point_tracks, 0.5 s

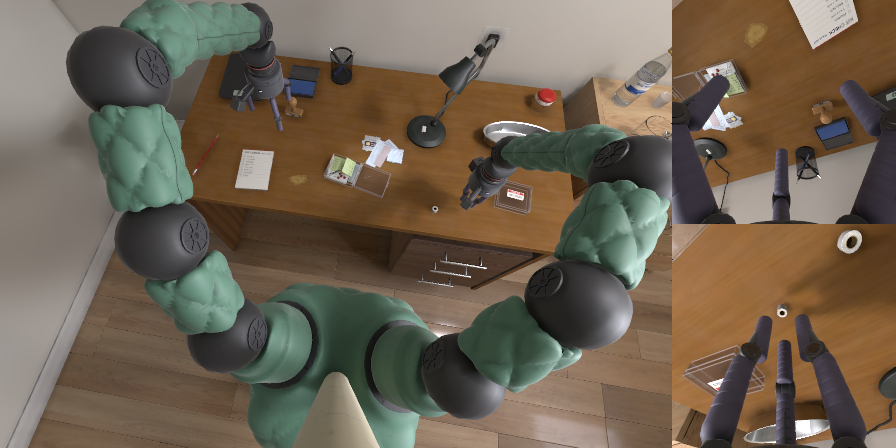R 404 -76 982, 0 37 93, -99 -15 6, 26. L -164 -294 859, 0 37 93, -99 -15 6, 102. Camera 947, 0 -37 -93
0: (486.3, 178.0, 0.870)
1: (476.8, 198.9, 0.981)
2: (461.4, 196.6, 0.983)
10: (263.6, 75.5, 0.748)
11: (250.4, 108.5, 0.863)
12: (295.5, 114.6, 0.855)

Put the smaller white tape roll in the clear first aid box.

0: (480.8, 185.6, 0.912)
1: (472.3, 204.8, 1.022)
2: (457.5, 202.6, 1.025)
10: (263.6, 75.6, 0.748)
11: (250.4, 108.5, 0.863)
12: (295.6, 114.6, 0.856)
